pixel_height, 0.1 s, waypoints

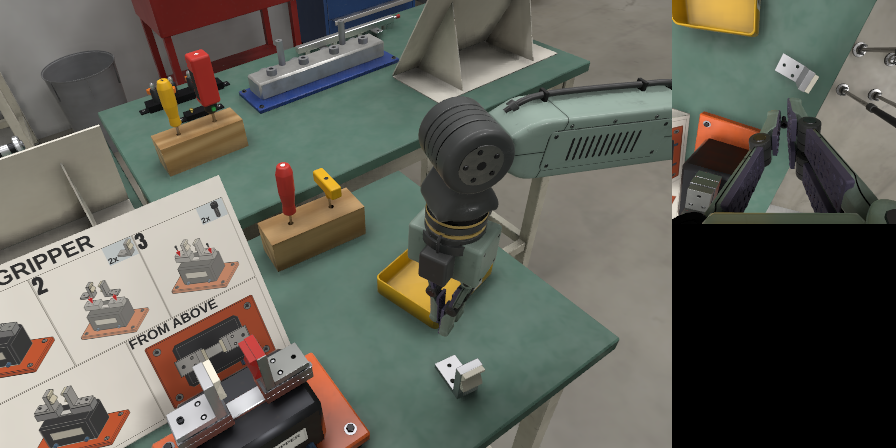R 94 517 397, -1 100 0, 80 1 -60, 6. Base. Camera 697, -5 67 74, 100 8 0

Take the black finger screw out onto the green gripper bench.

R456318126500549500494 B500500500
